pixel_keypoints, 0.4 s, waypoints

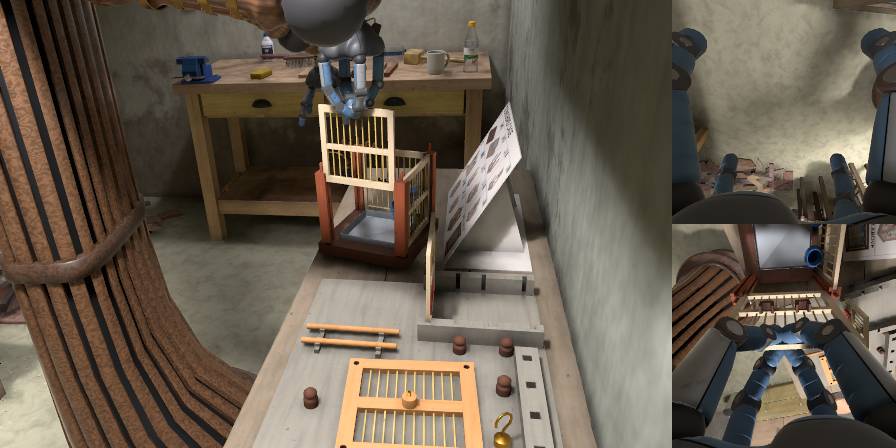R 37 -236 1196, 6 91 42, 25 39 -88, 6, tips 0 -13 176, 11 -3 176, -1 12 177, -12 2 177. L -34 -398 2112, 7 90 44, 62 31 -72, 195, tips 0 110 179, 110 0 179, 0 -110 179, -110 0 179. Camera 673, -7 -90 -44

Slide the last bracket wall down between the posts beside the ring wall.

R517310534518392530521395535t494527480i469522475m515460465r540480462 L487287500
